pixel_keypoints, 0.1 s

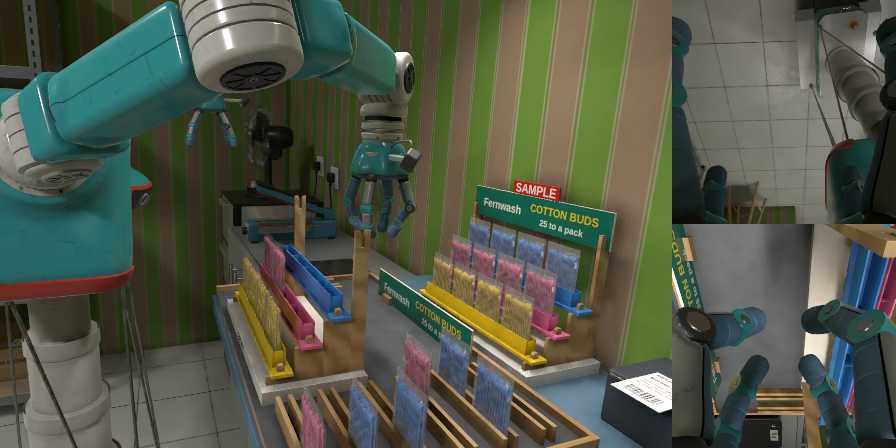R 61 5 684, -4 98 20, -91 -12 40, 34, tips 0 -24 123, 24 0 123, 0 23 123, -24 0 123. L -320 -208 1166, -3 98 20, 90 12 -42, 126, tips 0 73 123, 73 0 123, 0 -73 123, -73 0 123. Base. Camera 372, 3 -98 -21

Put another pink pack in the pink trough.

R572403464587531463548523467t500500500i500500500m500500500r500500500 L373304500 B500500500
